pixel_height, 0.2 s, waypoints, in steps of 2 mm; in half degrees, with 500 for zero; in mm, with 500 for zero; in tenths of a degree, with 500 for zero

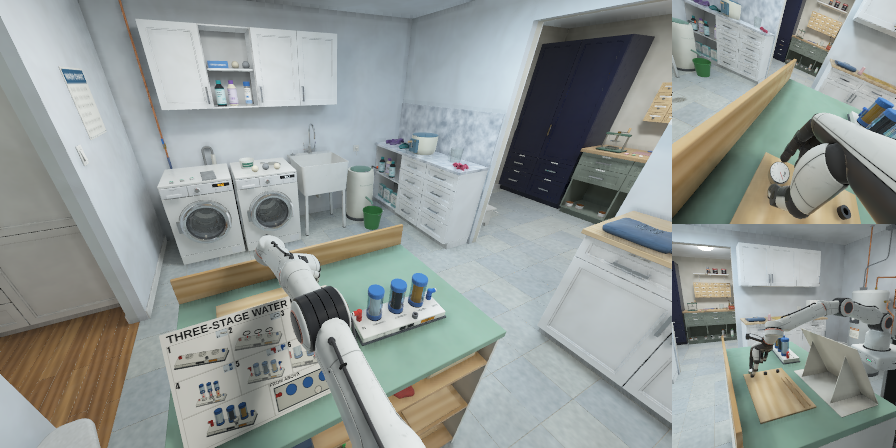R -133 733 846, -11 97 24, 91 0 41, 26, tips 22 34 176, 22 100 178, 9 61 104, -14 57 93, -30 55 84. Base. Camera 1644, 0 48 88, 100 0 0

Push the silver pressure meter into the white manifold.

R303279456500500500495t500504500i500496500m500500501r500500500l500500501 B500500500
